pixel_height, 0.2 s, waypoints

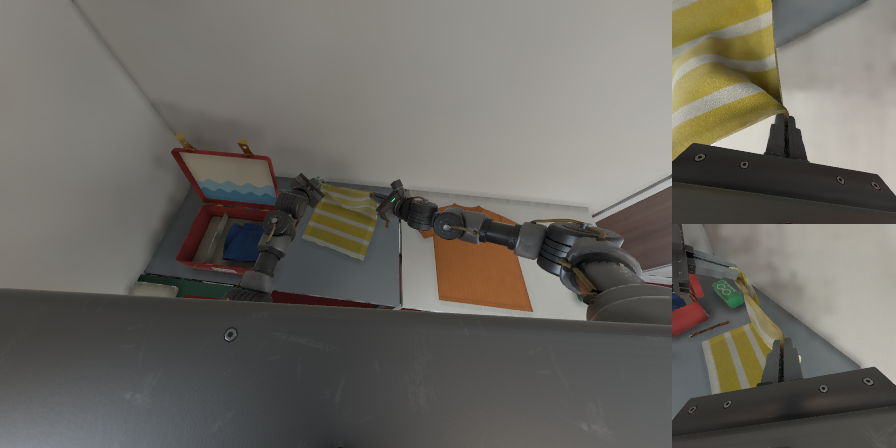R 138 655 473, -52 52 68, 68 -24 70, 3. L -67 654 545, 32 45 83, -73 -45 52, 3. Base. Head 3 61. Camera 863, 0 88 48, 100 0 0

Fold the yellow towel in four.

R374195199500500497497 L318180199498500501498 B500500500
